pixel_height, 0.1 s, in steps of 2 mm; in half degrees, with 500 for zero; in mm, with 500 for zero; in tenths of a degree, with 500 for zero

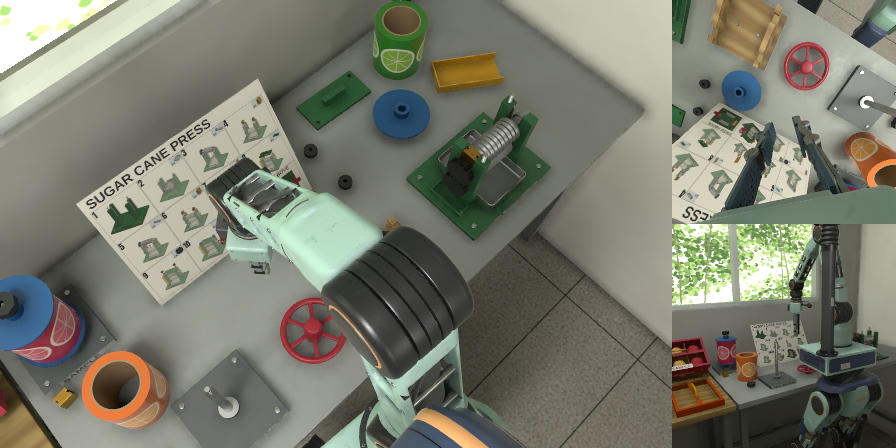R -127 974 378, -2 100 9, -7 9 -99, 32. Base. Camera 1982, 0 91 41, 100 1 0

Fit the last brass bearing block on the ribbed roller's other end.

R234269504500490500500 B500500500
